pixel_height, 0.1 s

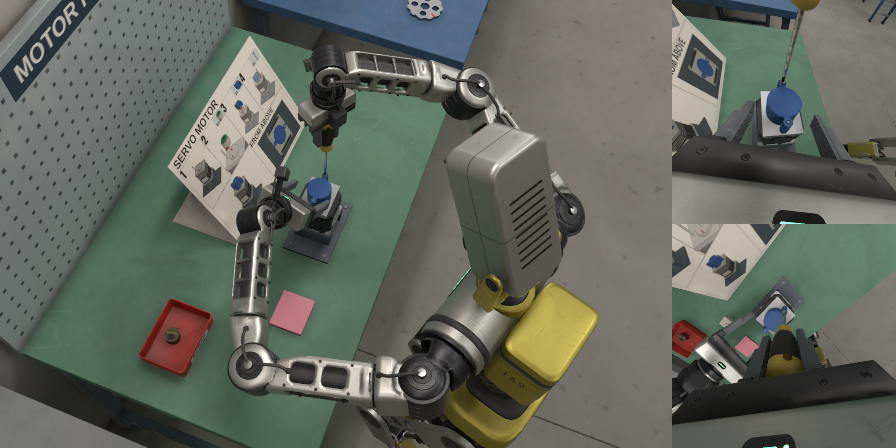R 19 1113 841, 0 100 0, 79 0 62, 33. L -15 1242 774, 49 57 66, 81 -1 -59, 80. Base. Camera 1442, 3 87 49, 100 -4 0

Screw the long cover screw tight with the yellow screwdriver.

R325135326500561500490 L308194200 B500500500
